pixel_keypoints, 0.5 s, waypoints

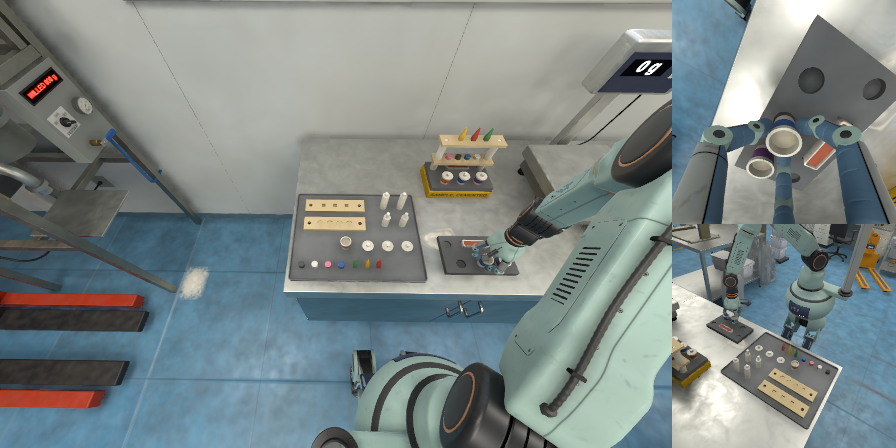R 488 117 778, 1 53 85, 2 -85 53, 30, tips 0 -23 146, 20 11 146, -20 11 146. Base. Camera 782, 0 -52 -85

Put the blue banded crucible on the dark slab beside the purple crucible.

R668529515648561517645547507t500507497i492494496m508495496 B500500500
